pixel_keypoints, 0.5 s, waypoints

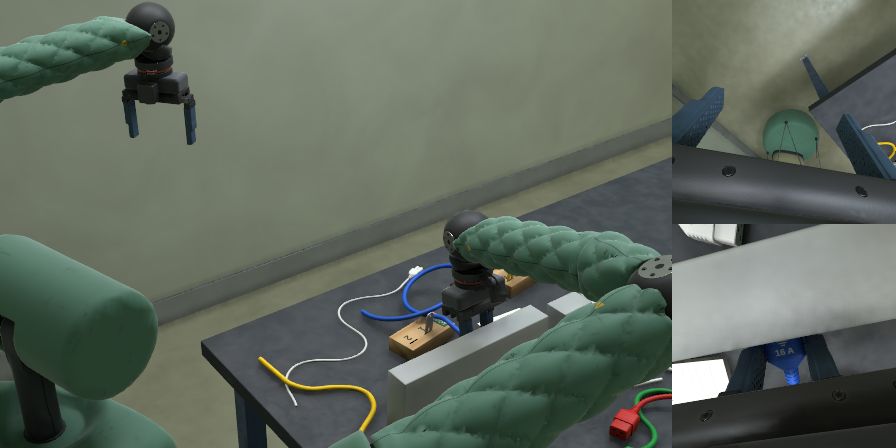R 251 215 1572, 12 93 33, -82 29 -50, 33. L -332 -172 1700, 1 88 48, 96 13 -26, 110. Camera 1013, -1 -87 -48

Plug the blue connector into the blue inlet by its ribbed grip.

R639591496653678493635690496 L321274498358370499297358499
